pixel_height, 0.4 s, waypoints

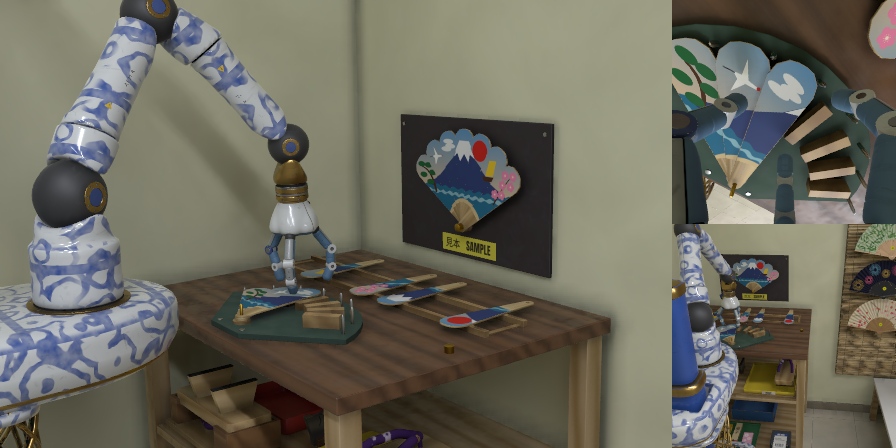R -83 414 1615, 3 100 5, 76 1 -64, 84, tips 0 -46 147, 48 29 146, -42 26 147. Base. Camera 473, -1 19 98, 100 3 0

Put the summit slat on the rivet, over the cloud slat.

R312261089503448481497t500498500i494496500m500499500 B500500500
